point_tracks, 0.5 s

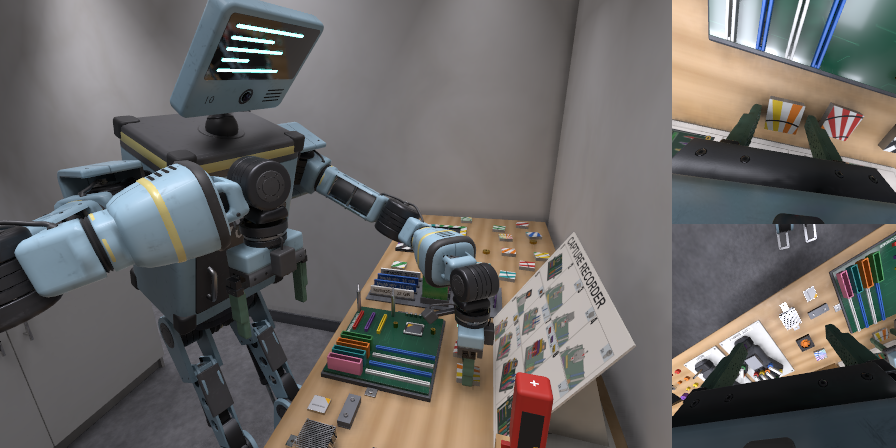R -98 137 599, 5 94 34, 62 -29 73, 110. L 282 310 808, 6 94 34, 32 -34 89, 62. Base. Camera 602, -6 -94 -34
0: (264.9, 239.5, 0.558)
1: (240.7, 329.7, 0.552)
2: (301.5, 291.8, 0.646)
10: (470.0, 319.6, 0.768)
11: (466.5, 354.9, 0.844)
12: (466.3, 380.7, 0.772)
base: (0.000, 0.000, 0.000)

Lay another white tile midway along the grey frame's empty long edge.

0: (264.9, 239.4, 0.558)
1: (240.7, 329.6, 0.552)
2: (301.5, 291.7, 0.646)
10: (469.9, 319.8, 0.768)
11: (466.5, 358.8, 0.833)
12: (466.3, 376.8, 0.783)
